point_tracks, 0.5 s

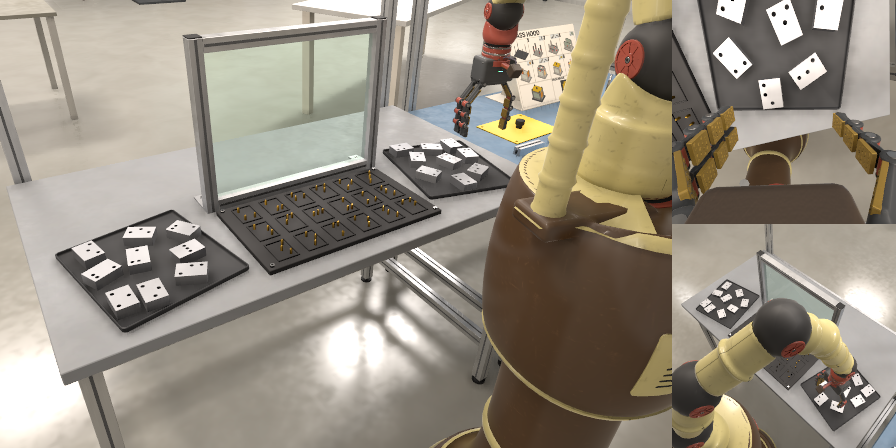R 368 -242 1307, -3 85 53, 93 -17 33, 113. Base. Camera 648, 4 -84 -54
0: (489.9, 79.8, 1.244)
1: (458.6, 130.1, 1.285)
2: (502.6, 124.3, 1.329)
base: (0.000, 0.000, 0.000)

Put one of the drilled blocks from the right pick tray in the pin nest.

0: (476.3, 117.0, 1.280)
1: (456.7, 163.4, 1.330)
2: (479.1, 158.9, 1.358)
